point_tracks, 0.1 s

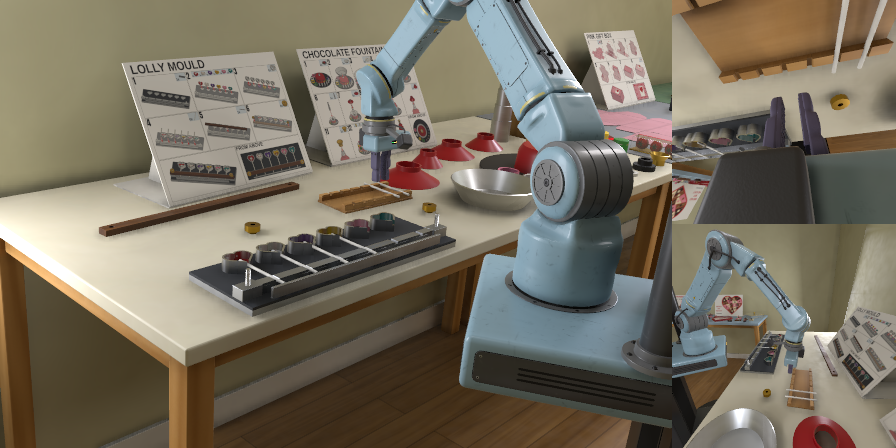R 87 -101 1622, -1 96 27, 73 -18 66, 15. Base. Camera 1303, 7 -94 -34
0: (378.4, 116.5, 1.589)
1: (371.1, 175.4, 1.611)
2: (382.9, 173.1, 1.634)
base: (0.000, 0.000, 0.000)

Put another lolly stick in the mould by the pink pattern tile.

0: (381.7, 115.4, 1.635)
1: (374.4, 172.6, 1.658)
2: (385.9, 170.3, 1.681)
